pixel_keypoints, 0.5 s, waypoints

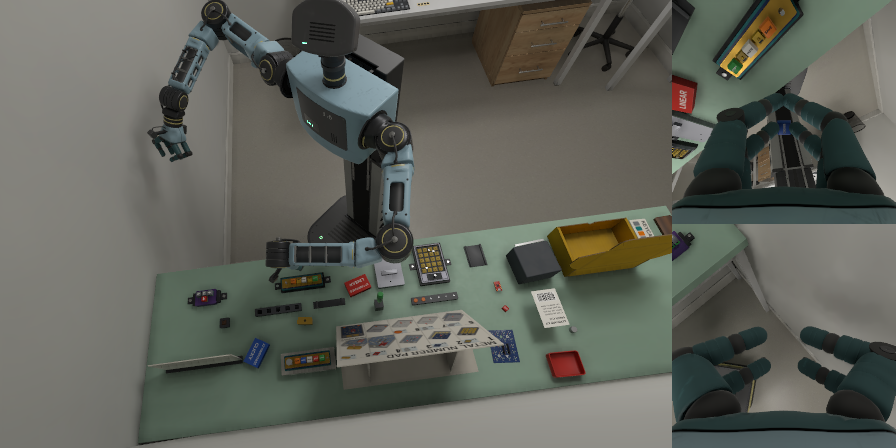R -584 -228 1295, -27 80 53, -83 -48 29, 28, tips 19 -22 109, 19 22 109, -19 22 109, -19 -22 109. L -129 105 1180, 11 11 99, -83 -53 15, 0, tips 19 6 130, 19 -7 131, -19 -13 131, -19 14 131. Base. Camera 2055, -6 -45 -89

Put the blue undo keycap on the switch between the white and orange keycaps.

R337356500342408499331398501t500500500i500501500m500500500r500500500 L444550523459560514463554514t500498499i500503499m500506498r500494498 B500500500
